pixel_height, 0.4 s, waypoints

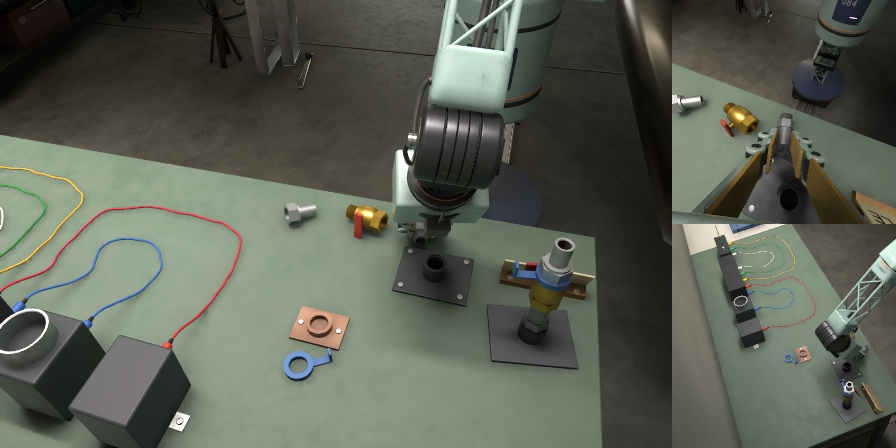R 110 641 622, 0 87 49, 100 3 -5, 26. Base. Camera 680, -4 71 70, 100 6 0

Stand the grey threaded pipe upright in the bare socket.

R426213076452486510475
